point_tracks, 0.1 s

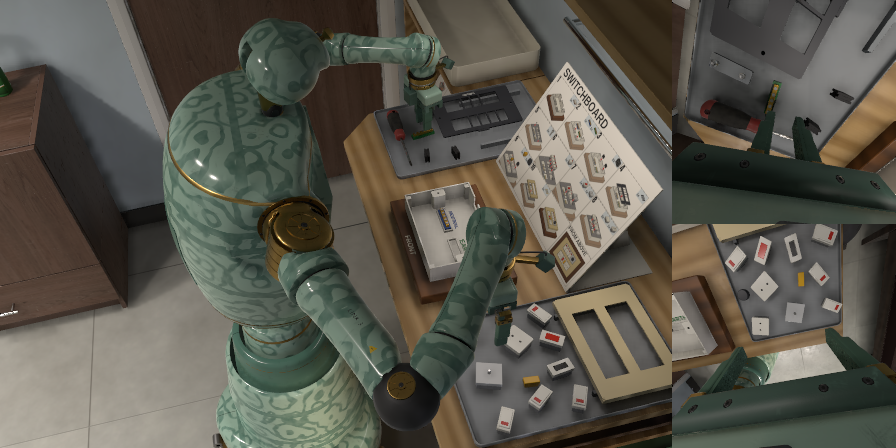R 268 153 1238, 11 67 74, 20 71 -67, 110. L 222 -260 1785, 11 67 74, 41 64 -65, 26. Base. Camera 1242, -11 -67 -74
0: (491.3, 267.9, 1.149)
1: (475.0, 281.7, 1.282)
2: (501.0, 340.6, 1.194)
10: (421.5, 81.8, 1.697)
11: (427.1, 125.4, 1.770)
12: (418.2, 115.5, 1.800)
base: (0.000, 0.000, 0.000)

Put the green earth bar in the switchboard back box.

0: (491.4, 267.9, 1.150)
1: (475.1, 281.8, 1.282)
2: (501.0, 340.7, 1.194)
10: (420.1, 78.2, 1.714)
11: (425.1, 121.6, 1.787)
12: (417.8, 111.3, 1.818)
